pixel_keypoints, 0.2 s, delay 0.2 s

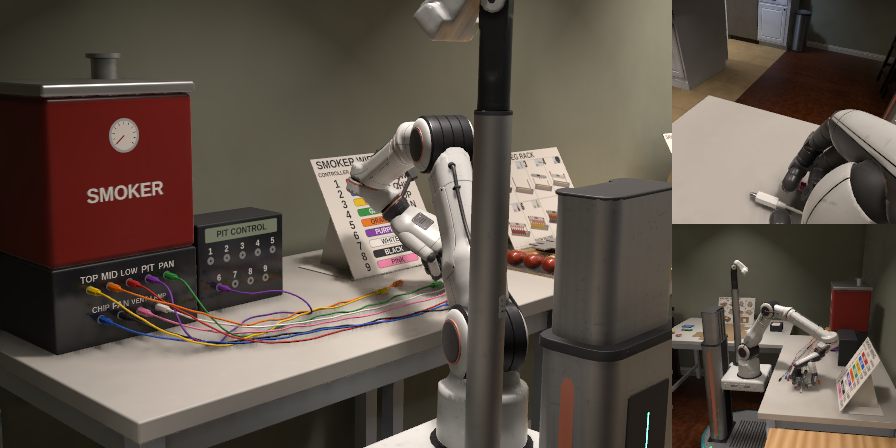R 262 120 2097, 33 82 47, 69 13 -71, 10, tips 24 44 155, 25 89 157, 8 61 105, -14 57 93, -30 55 85. Base. Camera 522, 0 -98 -18

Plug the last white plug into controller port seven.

R603516501614579500622581502t500499500i500500500m500500500r500501499l500501500 B500500500
